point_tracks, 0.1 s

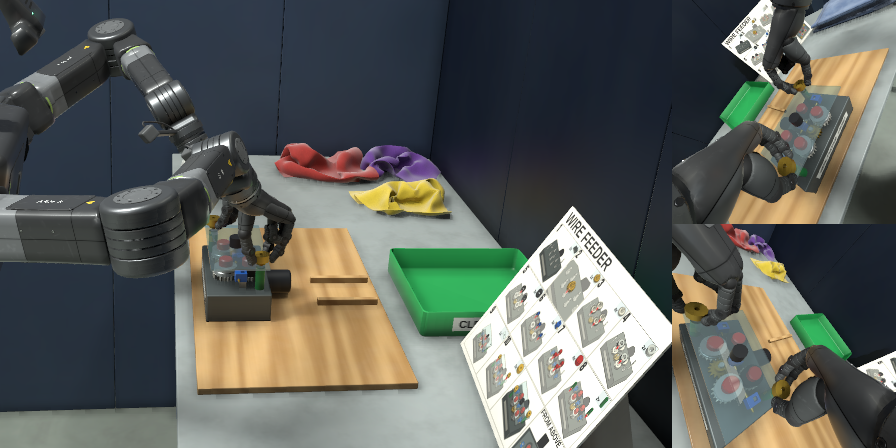R -127 53 1541, -8 92 38, 72 -21 66, 19, tips 15 29 124, 24 63 125, 6 64 125, -10 40 58, -21 40 52. L -224 -9 1673, -8 92 38, -93 -21 31, 20, tips 16 -28 124, 24 -62 125, 6 -63 125, -9 -40 60, -21 -40 54. Base. Camera 762, 8 -92 -38
0: (263.8, 187.7, 1.496)
1: (250.8, 257.0, 1.528)
2: (269.0, 251.6, 1.554)
3: (0.015, 0.029, 0.124)
4: (0.024, 0.063, 0.125)
5: (0.006, 0.064, 0.125)
6: (-0.010, 0.040, 0.058)
7: (-0.021, 0.040, 0.052)
10: (215.1, 156.3, 1.627)
11: (203.4, 216.0, 1.679)
12: (222.5, 220.6, 1.667)
13: (0.016, -0.028, 0.124)
14: (0.024, -0.062, 0.125)
15: (0.006, -0.063, 0.125)
16: (-0.009, -0.040, 0.060)
17: (-0.021, -0.040, 0.054)
base: (0.000, 0.000, 0.000)

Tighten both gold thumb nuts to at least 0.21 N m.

0: (263.9, 187.7, 1.496)
1: (253.1, 255.1, 1.536)
2: (267.1, 253.7, 1.546)
3: (0.017, 0.046, 0.119)
4: (0.023, 0.054, 0.123)
5: (0.006, 0.056, 0.122)
6: (-0.010, 0.041, 0.057)
7: (-0.021, 0.041, 0.052)
10: (215.5, 155.8, 1.628)
11: (209.1, 216.0, 1.681)
12: (218.0, 220.2, 1.666)
13: (0.016, -0.045, 0.119)
14: (0.023, -0.054, 0.122)
15: (0.006, -0.055, 0.122)
16: (-0.010, -0.040, 0.059)
17: (-0.021, -0.040, 0.053)
